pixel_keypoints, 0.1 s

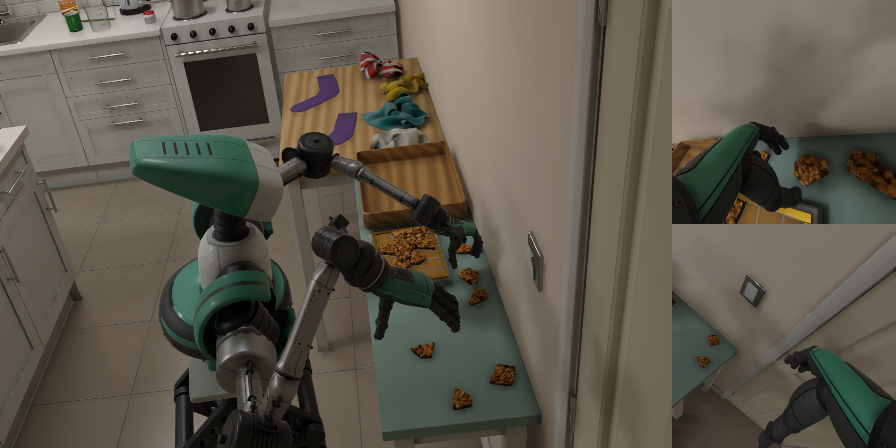R 128 164 1206, 15 83 54, 97 -22 6, 96, tips 15 -12 123, 21 106 124, 4 106 125, -13 107 122, -28 104 102. L 339 90 1949, 14 83 54, -81 42 -42, 56, tips 15 -11 125, 24 -82 125, 7 -82 125, -10 -41 66, -22 -39 59. Base. Camera 1229, -12 -83 -54

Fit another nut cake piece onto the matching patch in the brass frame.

R570560500 L629501497619569495641547499t500500500i500500500m500500500r500500500l500500499 B500500500
